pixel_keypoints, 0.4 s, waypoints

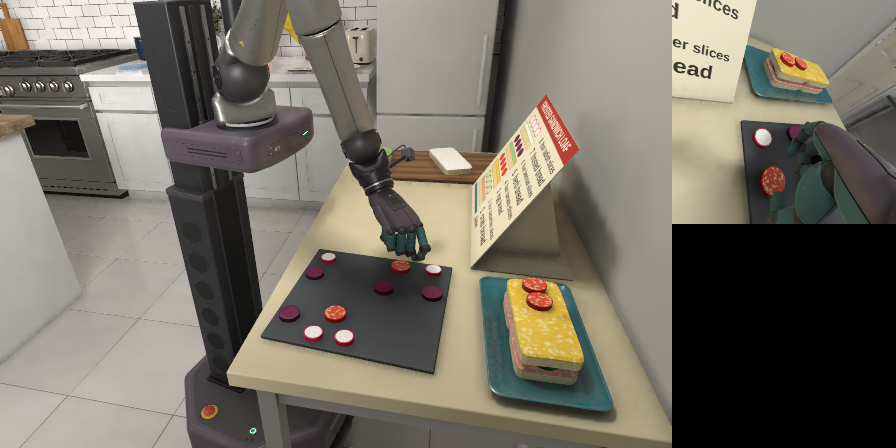R 134 62 887, 4 88 47, 56 37 -74, 31, tips 16 15 107, 16 78 107, 6 43 74, -10 40 66, -21 39 60. Base. Camera 522, -4 -88 -47

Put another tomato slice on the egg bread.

R565489524554557524573576520t500500500i499500500m500500500r500500499l500500500 B500500500
